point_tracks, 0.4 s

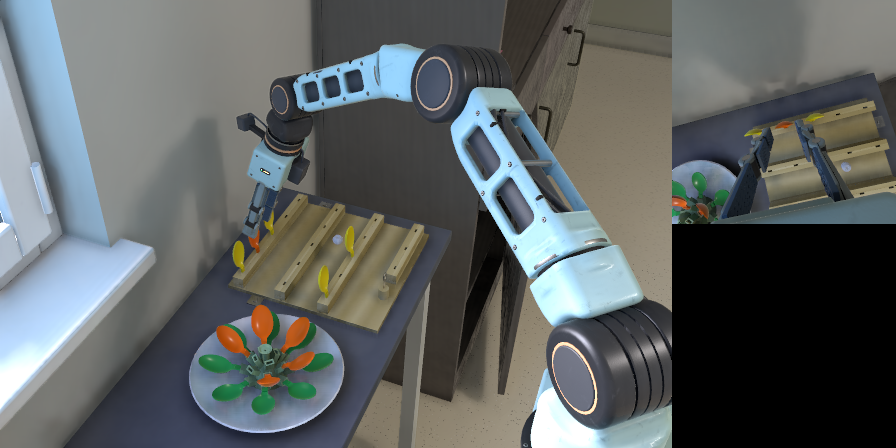R -138 -11 1402, -28 67 69, 40 -57 72, 41. Base. Camera 968, 0 -78 -62
0: (273.2, 169.2, 1.319)
1: (249.8, 227.0, 1.380)
2: (265.7, 207.5, 1.424)
base: (0.000, 0.000, 0.000)

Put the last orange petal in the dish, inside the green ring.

0: (270.4, 178.9, 1.334)
1: (247.4, 235.6, 1.395)
2: (263.3, 216.1, 1.439)
